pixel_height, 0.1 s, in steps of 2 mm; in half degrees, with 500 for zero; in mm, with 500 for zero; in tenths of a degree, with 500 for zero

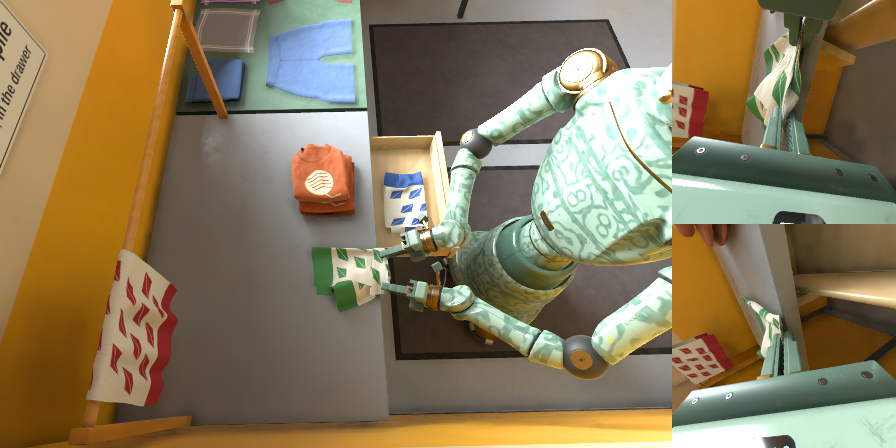R 136 1080 388, -88 45 -14, 46 89 0, 3. L 136 1083 288, -91 29 28, 31 95 0, 9. Base. Camera 1896, -1 91 41, 100 1 0

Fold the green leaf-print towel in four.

R384253410500500499497 L386286409500500498499 B500500500
